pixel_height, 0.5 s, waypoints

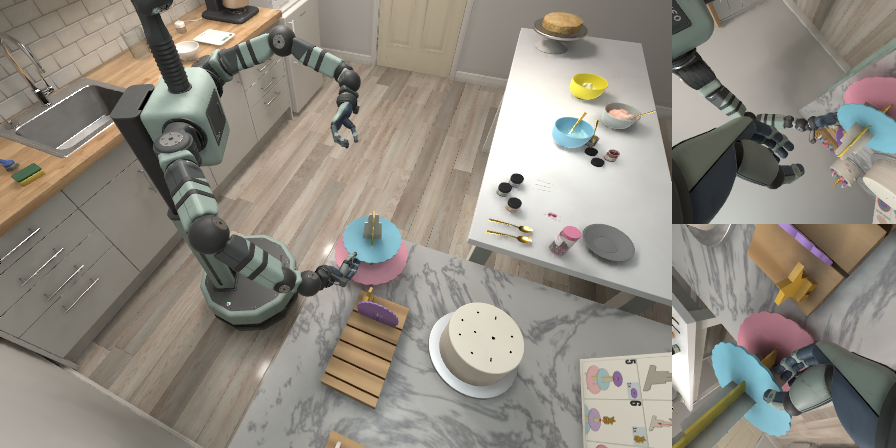R 30 900 568, 60 -7 80, 19 98 -6, 23, tips 12 21 104, 17 57 105, 4 57 105, -10 57 102. L 22 667 846, 48 38 -79, 88 -19 44, 19, tips 13 -23 105, 18 -55 105, 4 -55 105, -11 -56 102. Base. Camera 1024, -3 79 62, 100 3 0

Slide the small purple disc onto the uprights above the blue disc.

R347269134474505510499t500499500i501499500m500499501r500500500 L350141358500501500501t500500500i500500500m500500500r500499500 B500500500
